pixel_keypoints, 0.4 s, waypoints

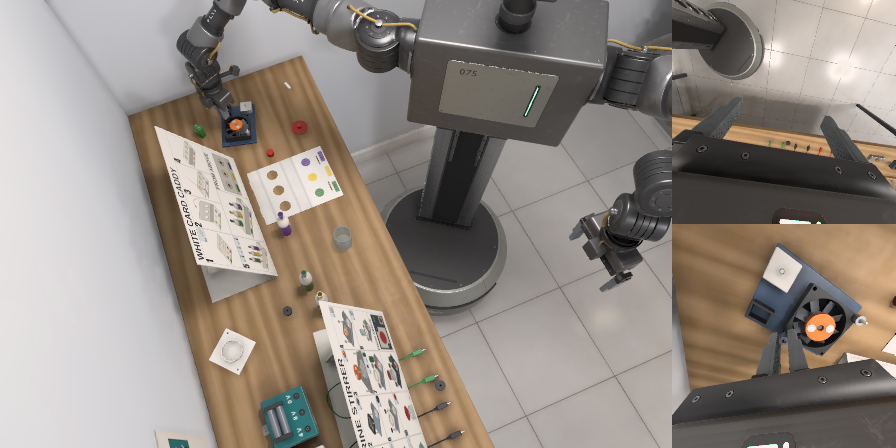R -353 -347 1591, 7 41 91, 78 55 -31, 12. L 525 75 1046, 6 42 91, 33 85 -41, 110. Base. Camera 1338, -6 -42 -91

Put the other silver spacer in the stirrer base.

R378300508387335506391339508 L777519500 B500500500
